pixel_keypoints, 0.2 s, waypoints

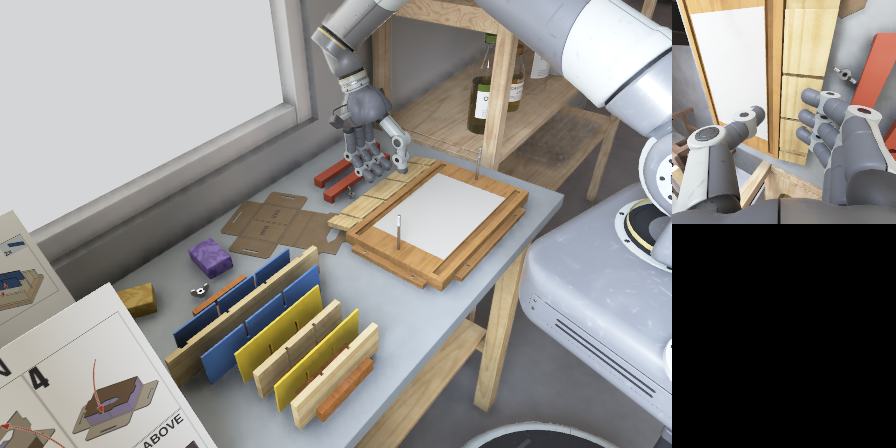R 110 -127 1102, 38 87 32, -64 0 77, 46, tips 0 -38 176, 30 31 178, 0 30 178, -30 30 178. Camera 675, -6 -78 -62

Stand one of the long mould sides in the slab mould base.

R530338503560415508536416510t500502500i500504500m500504500r500504500
